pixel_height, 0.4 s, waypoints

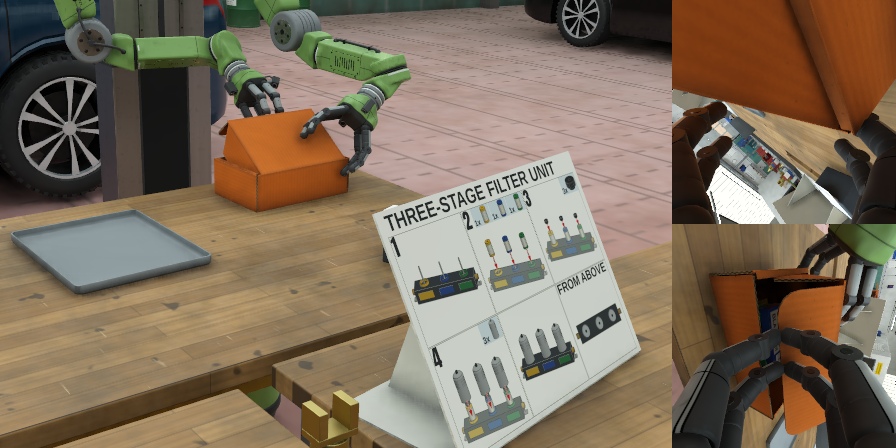R -130 471 2015, 52 51 -69, 31 -86 -41, 0, tips 17 -8 147, 18 4 146, -18 7 146, -18 -8 147. L 1 499 1886, -53 56 -64, 74 67 -2, 102, tips 19 58 147, 18 -60 146, -18 -60 147, -18 60 147. Base. Camera 602, 1 33 94, 100 -3 0

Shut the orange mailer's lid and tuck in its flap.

R275126121502500502509t501493499i500510500m500507500r500494500 L328149102501498501495t501495501i500500500m500500500r500500500 B500500500
